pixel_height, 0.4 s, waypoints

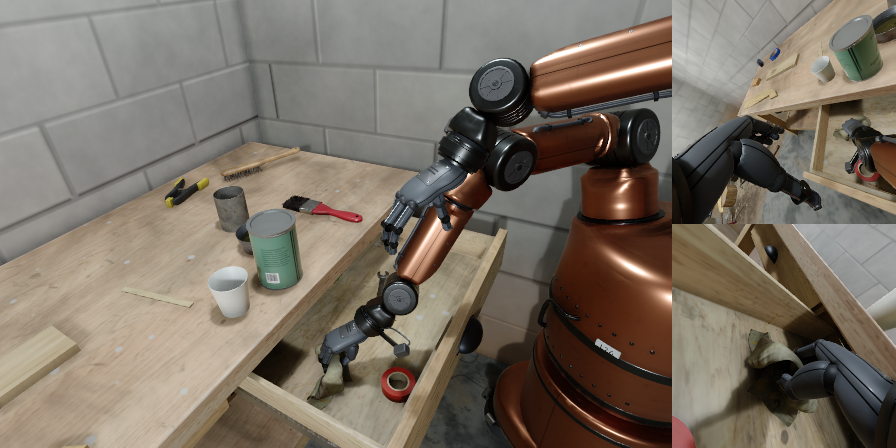R -44 695 541, -15 99 -3, -98 -16 -14, 0, tips 18 45 99, 17 59 105, 4 54 105, -10 51 103. L 96 335 492, 0 100 0, 95 0 32, 81, tips 13 10 103, 18 -89 104, 3 -89 105, -11 -90 102. Camera 718, -4 53 85, 100 7 0

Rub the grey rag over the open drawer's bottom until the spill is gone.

R359326065501524500500t500520487i499477492m500487494r500501500 L417232383
